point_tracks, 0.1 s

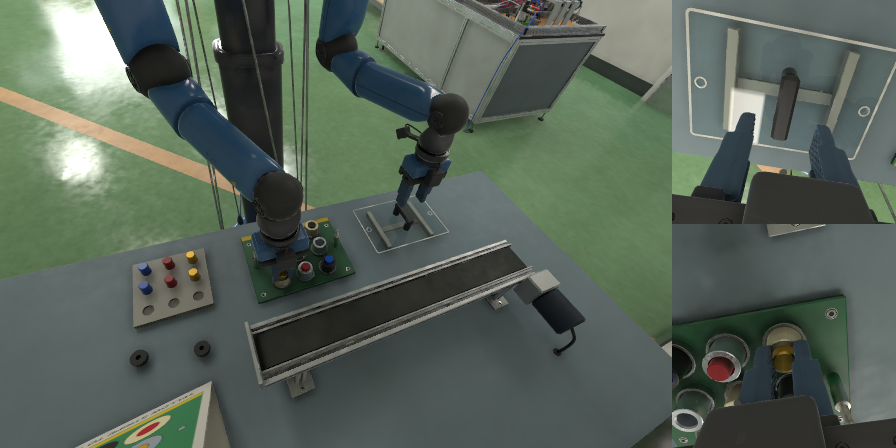R -113 100 636, -11 64 76, -91 23 -33, 17. L 184 -64 741, -11 63 77, -92 23 -33, 46. Base. Camera 614, 12 -64 -76
0: (279.3, 235.9, 0.544)
1: (289.4, 268.1, 0.642)
2: (272.0, 273.1, 0.629)
10: (427.4, 157.7, 0.649)
11: (398.8, 199.7, 0.730)
12: (421.6, 194.2, 0.751)
base: (0.000, 0.000, 0.000)

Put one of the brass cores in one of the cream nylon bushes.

0: (279.4, 235.9, 0.544)
1: (292.8, 267.1, 0.644)
2: (268.5, 274.2, 0.627)
10: (427.4, 157.7, 0.649)
11: (398.9, 199.7, 0.730)
12: (421.6, 194.2, 0.751)
